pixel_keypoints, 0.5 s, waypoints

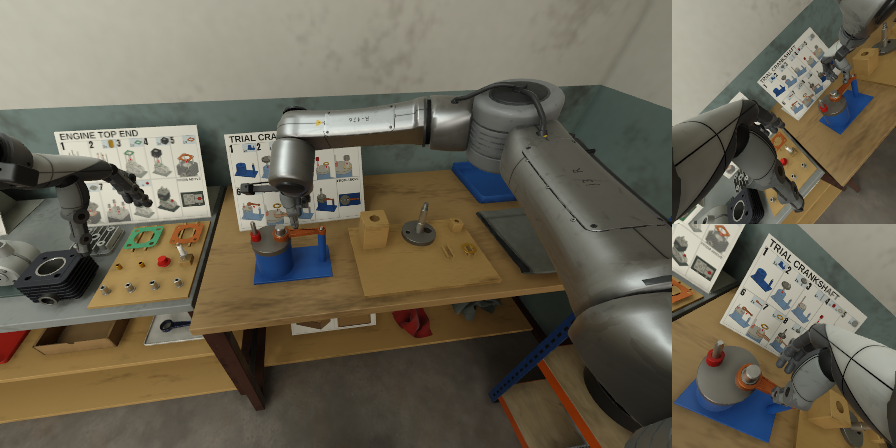R -103 -17 703, -1 74 67, -8 -67 74, 30, tips 15 27 134, 26 74 135, 7 74 135, -11 44 71. L -360 -3 463, 0 74 67, -15 66 -74, 104, tips 9 10 133, 25 -112 135, 6 -113 135, -11 -113 131. Base. Camera 631, 0 -75 -66

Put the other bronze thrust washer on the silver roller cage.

R452413475457486481457470474t500501500m500499500r500500500 L236398500252537500306463500 B500500500
